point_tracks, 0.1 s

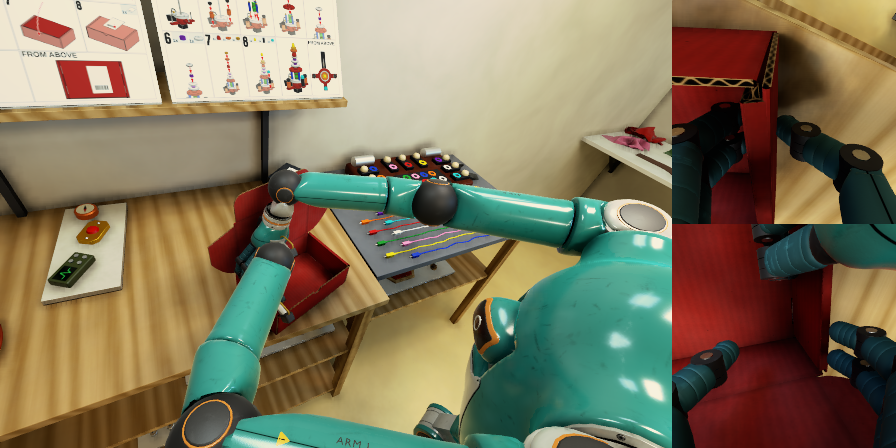R -181 113 757, -34 79 50, -64 19 -75, 66, tips 0 -42 145, 12 41 147, -12 40 146. L -180 209 741, -30 60 74, -69 40 -60, 5, tips 0 1 143, 12 -21 146, -12 -20 146. Base. Camera 701, 15 -73 -66
0: (271.3, 231.1, 0.696)
1: (273.2, 265.2, 0.789)
2: (243.7, 276.2, 0.725)
3: (0.000, -0.042, 0.145)
4: (0.012, 0.041, 0.147)
5: (-0.012, 0.040, 0.146)
10: (264.7, 289.9, 0.652)
11: (253.4, 315.8, 0.733)
12: (262.3, 309.8, 0.748)
13: (0.000, 0.001, 0.143)
14: (0.012, -0.021, 0.146)
15: (-0.012, -0.020, 0.146)
base: (0.000, 0.000, 0.000)

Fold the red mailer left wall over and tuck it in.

0: (272.0, 230.9, 0.699)
1: (273.7, 264.9, 0.791)
2: (244.3, 275.9, 0.727)
3: (0.000, -0.043, 0.146)
5: (-0.012, 0.041, 0.147)
10: (264.7, 290.0, 0.652)
11: (254.2, 315.4, 0.735)
12: (261.4, 310.5, 0.747)
13: (0.000, -0.008, 0.138)
14: (0.012, -0.017, 0.145)
15: (-0.012, -0.012, 0.144)
